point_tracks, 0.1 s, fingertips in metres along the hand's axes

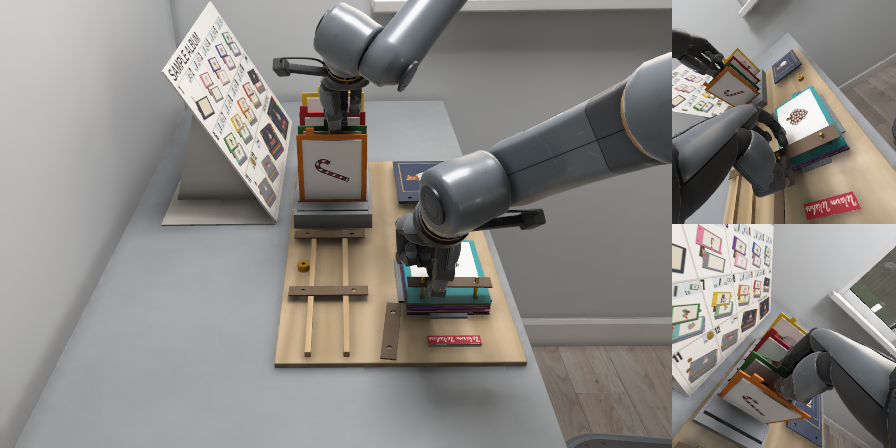R -1 -148 1058, 1 80 60, 0 -60 80, 0, tips 17 38 123, 24 54 124, 6 54 124, -13 40 62. L 122 77 874, -2 85 53, 19 52 -83, 6, tips 17 -30 108, 25 -60 109, 6 -45 63, -14 -43 56. Base. Camera 582, -1 -85 -53
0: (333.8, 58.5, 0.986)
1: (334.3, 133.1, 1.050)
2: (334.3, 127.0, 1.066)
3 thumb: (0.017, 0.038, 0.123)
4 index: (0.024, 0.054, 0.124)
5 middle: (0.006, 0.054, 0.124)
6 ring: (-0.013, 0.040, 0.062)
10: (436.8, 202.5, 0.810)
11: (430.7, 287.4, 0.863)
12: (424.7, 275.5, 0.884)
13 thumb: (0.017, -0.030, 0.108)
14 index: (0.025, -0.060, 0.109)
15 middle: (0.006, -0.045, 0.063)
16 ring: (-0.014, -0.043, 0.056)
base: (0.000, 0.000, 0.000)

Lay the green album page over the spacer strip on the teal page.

0: (333.7, 58.4, 0.986)
1: (334.2, 133.1, 1.050)
2: (334.3, 127.0, 1.066)
3 thumb: (0.019, 0.055, 0.117)
4 index: (0.023, 0.046, 0.121)
5 middle: (0.006, 0.046, 0.120)
6 ring: (-0.013, 0.040, 0.060)
10: (433.1, 204.8, 0.812)
11: (430.0, 288.0, 0.867)
12: (425.4, 279.1, 0.884)
13 thumb: (0.018, -0.042, 0.103)
14 index: (0.024, -0.049, 0.103)
16 ring: (-0.013, -0.043, 0.056)
